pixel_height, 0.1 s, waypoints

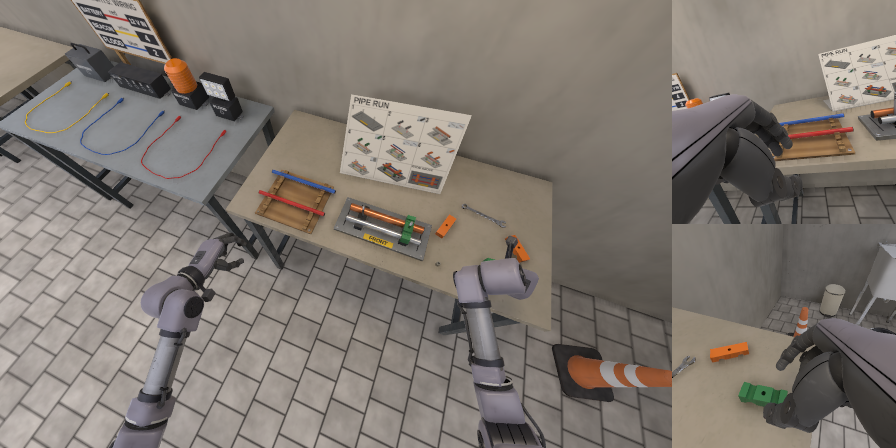R 482 700 213, 12 86 49, 92 9 -38, 26, tips 15 18 125, 23 75 126, 5 43 74, -11 40 66, -27 38 59. L -281 701 264, 45 83 33, 0 37 -93, 34, tips 14 -22 124, 23 -71 125, 5 -71 126, -11 -40 66, -27 -37 60. Base. Head 0 63. Camera 853, 0 89 45, 100 0 0

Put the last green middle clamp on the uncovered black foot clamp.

R503268152500501500501t500500500i500499500m500500500r500500500l500500500 L239251152500500500501t500500500i500499500m500500500r500500499l500500500 B482482482 E498500
